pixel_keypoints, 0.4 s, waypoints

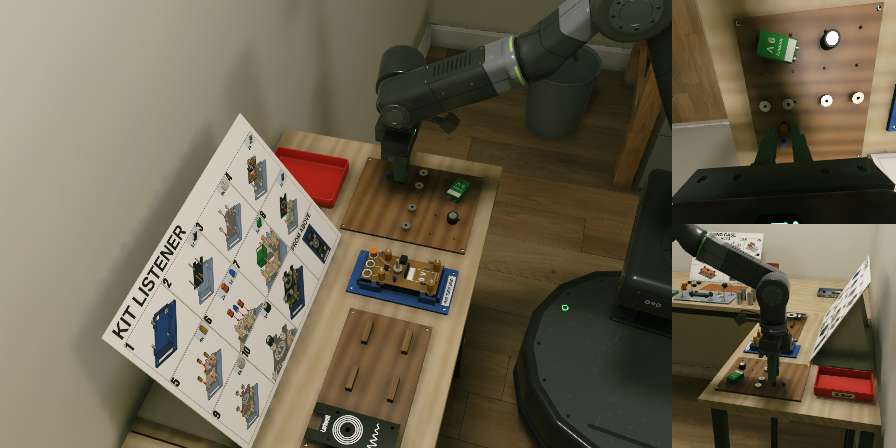R 123 -102 1302, 8 62 78, -31 76 -58, 19. Camera 995, -8 -62 -78

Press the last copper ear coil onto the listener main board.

R564358511567416510562438510
